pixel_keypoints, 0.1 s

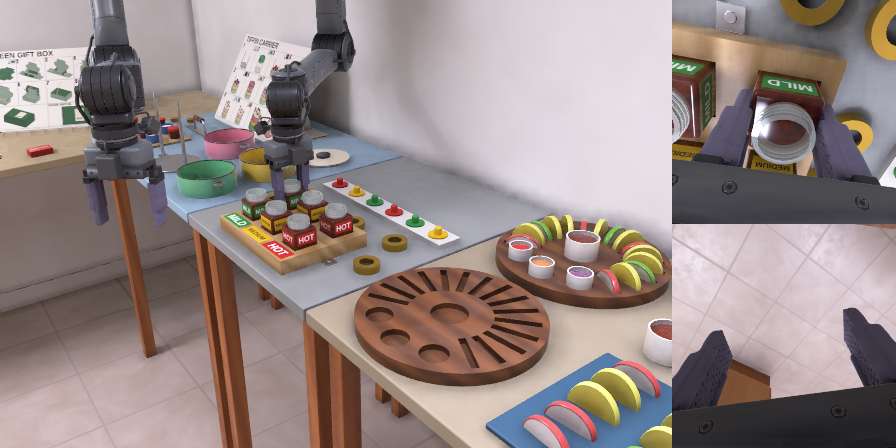R -336 -12 1044, 5 93 38, 98 2 -18, 94. L -97 -67 1386, 3 91 42, 82 -26 50, 50. Base. Camera 573, -3 -91 -42

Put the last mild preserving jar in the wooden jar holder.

R283382500 L451375501471447504437461497 B500500500
